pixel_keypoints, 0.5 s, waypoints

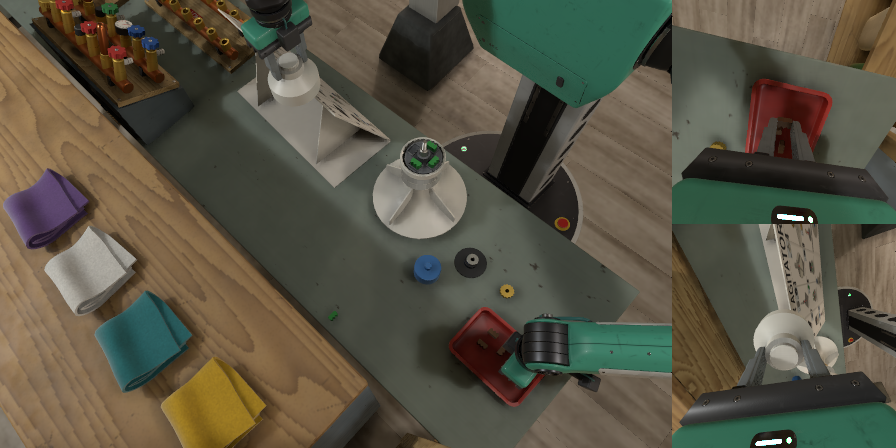R -89 -302 916, 12 38 92, 77 -61 15, 51. L 356 271 951, 12 38 92, -68 70 -21, 21. Camera 1076, -11 -39 -92

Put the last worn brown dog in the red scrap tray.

R437186499439274500465246499 L694691501675709503682697499
